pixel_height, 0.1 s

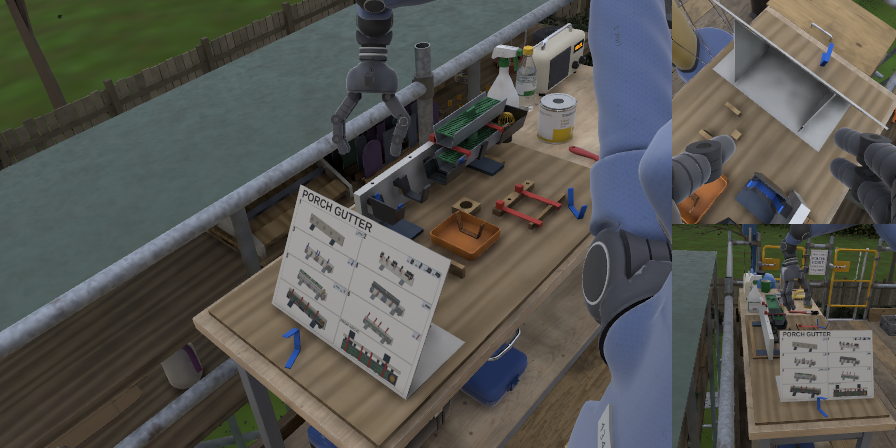R -15 697 1171, -14 90 -42, -98 -6 20, 90, tips 0 -57 177, 15 55 178, -15 55 178. Base. Camera 1050, -8 61 79, 99 13 0

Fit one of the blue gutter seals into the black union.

R354156353499492501501t500500500i500500500m500500500 B500500500
